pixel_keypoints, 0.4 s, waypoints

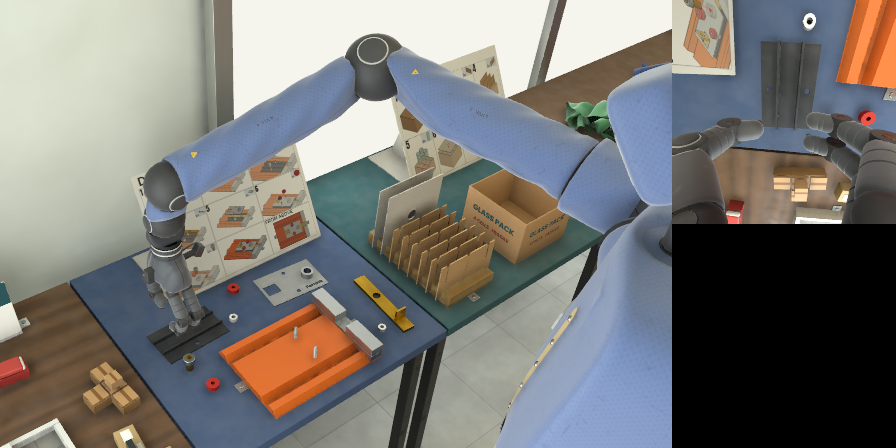R -342 189 1624, -9 77 64, 66 52 -54, 49, tips 0 -36 159, 15 35 161, -15 35 161. Base. Camera 1283, 7 -77 -64

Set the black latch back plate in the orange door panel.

R358567529352614528372643526t500500500i500500499m500500499 B500500501
